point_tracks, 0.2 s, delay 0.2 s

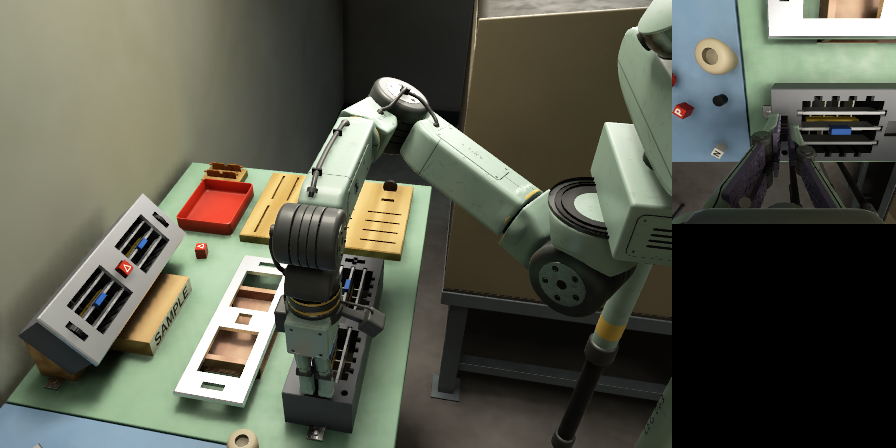R -24 209 777, 1 80 61, 21 -59 78, 7. Base. Camera 706, -2 -80 -61
0: (314.0, 315.9, 0.705)
1: (314.8, 386.3, 0.767)
2: (319.5, 370.3, 0.788)
base: (0.000, 0.000, 0.000)

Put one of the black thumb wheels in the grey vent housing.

0: (314.0, 316.5, 0.705)
1: (313.9, 390.0, 0.764)
2: (320.4, 367.9, 0.792)
